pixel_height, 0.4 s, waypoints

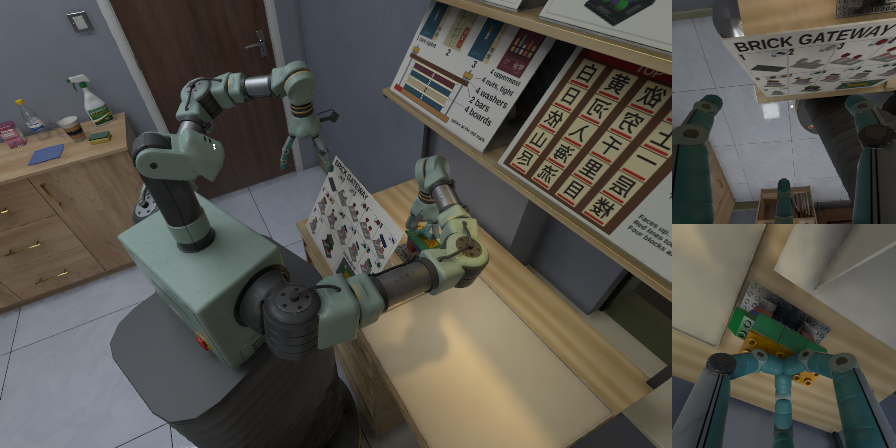R 207 808 761, 1 100 1, -43 -1 90, 0, tips 0 -8 131, 6 2 131, -7 3 131. L -127 607 911, 0 100 0, 76 0 -65, 142, tips 0 82 147, 71 -41 147, -71 -41 147. Base. Camera 944, -5 70 71, 100 8 0

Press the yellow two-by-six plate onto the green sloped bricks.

R423239114498500501518t500519485i475487475m524487475 L309158336500500500500 B500500500
